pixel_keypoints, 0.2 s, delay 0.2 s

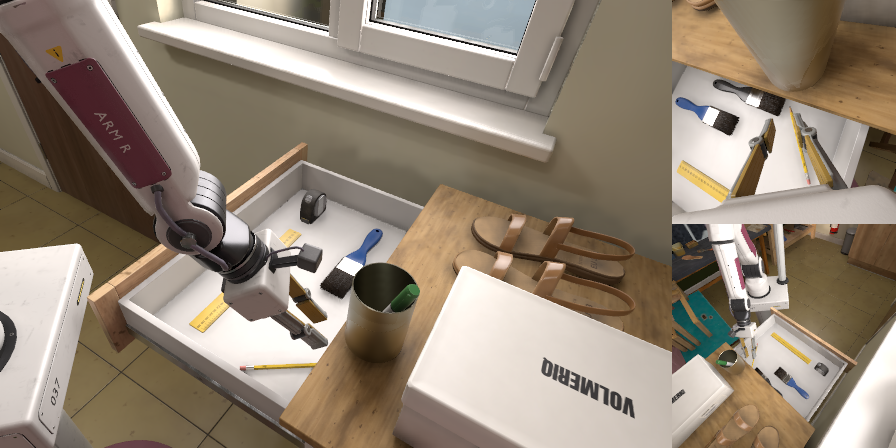R -32 156 622, 45 61 65, 4 72 -70, 32. Camera 626, 7 -76 -65

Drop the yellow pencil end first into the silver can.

R444628559481666546483709544
